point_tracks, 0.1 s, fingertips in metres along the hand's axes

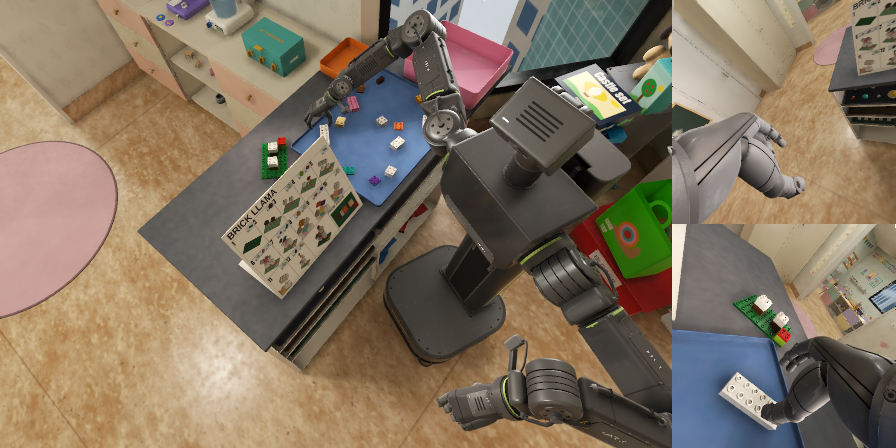R -57 -359 1389, 5 44 89, -100 9 1, 54, tips 13 7 104, 20 73 105, 5 73 105, -8 34 55, -18 33 50. L 226 327 714, 6 44 90, 98 -21 4, 30, tips 13 -10 104, 12 -69 105, 5 -37 63, -8 -34 55, -17 -32 50. Base. Camera 1157, -6 -45 -89
0: (316.3, 99.6, 1.282)
1: (329.4, 123.0, 1.389)
2: (309.1, 124.8, 1.389)
3 thumb: (0.013, 0.007, 0.104)
4 index: (0.020, 0.073, 0.105)
5 middle: (0.005, 0.073, 0.105)
6 ring: (-0.008, 0.034, 0.055)
7 little: (-0.018, 0.033, 0.050)
10: (473.7, 396.1, 0.606)
11: (469.4, 395.4, 0.715)
12: (443.5, 401.6, 0.713)
13 thumb: (0.013, -0.010, 0.104)
14 index: (0.012, -0.069, 0.105)
15 middle: (0.005, -0.037, 0.063)
16 ring: (-0.008, -0.034, 0.055)
17 little: (-0.017, -0.032, 0.050)
base: (0.000, 0.000, 0.000)

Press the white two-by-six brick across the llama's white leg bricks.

0: (319.1, 99.4, 1.283)
1: (332.3, 122.8, 1.389)
2: (312.0, 124.8, 1.390)
3 thumb: (0.013, 0.006, 0.104)
5 middle: (0.005, 0.072, 0.105)
6 ring: (-0.008, 0.035, 0.055)
10: (473.5, 396.2, 0.606)
11: (469.3, 395.4, 0.715)
12: (443.3, 401.6, 0.713)
13 thumb: (0.012, -0.010, 0.105)
16 ring: (-0.008, -0.034, 0.054)
